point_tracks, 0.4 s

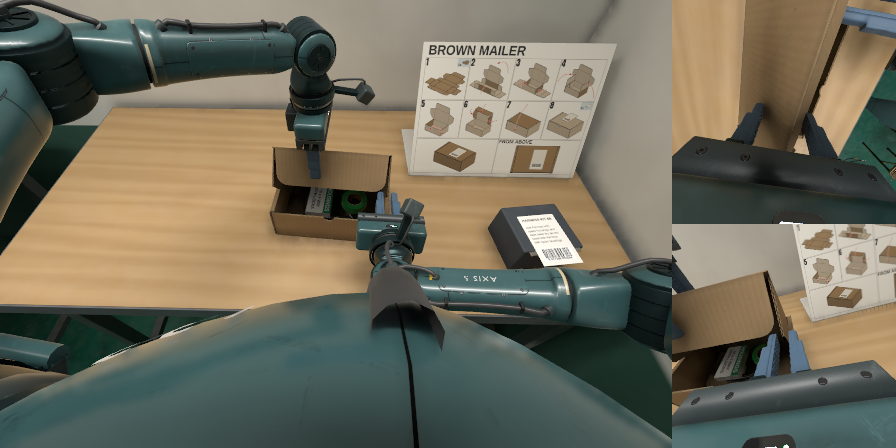R 98 -47 593, 8 -65 76, 100 6 -5, 15. L -35 -122 595, 1 58 81, -10 81 -58, 55. Base. Head 9 54. Camera 579, 0 -59 -81
0: (389.6, 242.0, 0.502)
1: (377.0, 198.2, 0.594)
2: (395.1, 199.3, 0.593)
10: (312.2, 103.9, 0.497)
11: (314.0, 173.7, 0.573)
12: (319.1, 146.7, 0.617)
base: (0.000, 0.000, 0.000)
head: (0.162, 0.944)

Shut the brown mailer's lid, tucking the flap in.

0: (412.9, 248.4, 0.465)
1: (394.8, 208.1, 0.566)
2: (413.9, 209.2, 0.564)
10: (310.5, 128.6, 0.503)
11: (313.9, 186.3, 0.598)
12: (318.0, 155.2, 0.628)
